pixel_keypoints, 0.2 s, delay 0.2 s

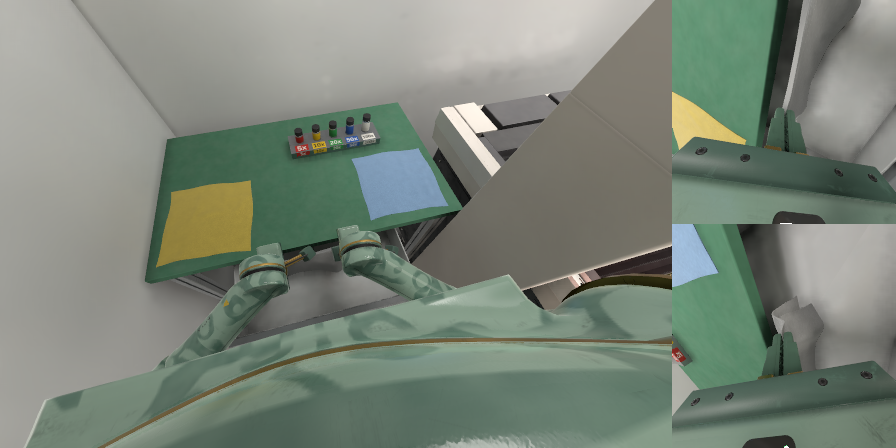R 27 66 619, -10 5 99, 21 98 -3, 2. L -150 107 600, -11 6 99, 21 98 -3, 2. Base. Camera 1352, 0 -48 -88

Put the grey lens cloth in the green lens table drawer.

R516546533509540526510548526 L438575533446572526444564527 B500500500
